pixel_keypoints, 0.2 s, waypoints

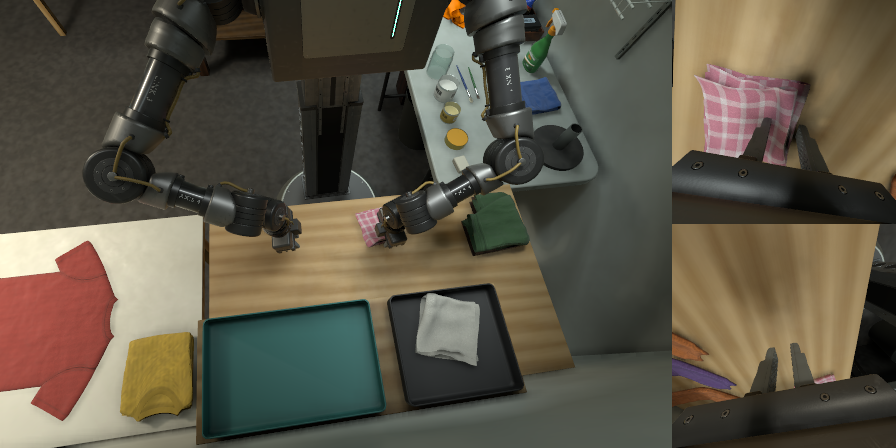R -116 47 992, 21 35 91, -12 -92 38, 19. L 152 42 1094, -6 36 93, 28 90 -33, 36. Base. Camera 1831, 5 -38 -92

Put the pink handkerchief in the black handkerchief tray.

R443502500459533500458514500 L556499503551532503545508503 B500500500
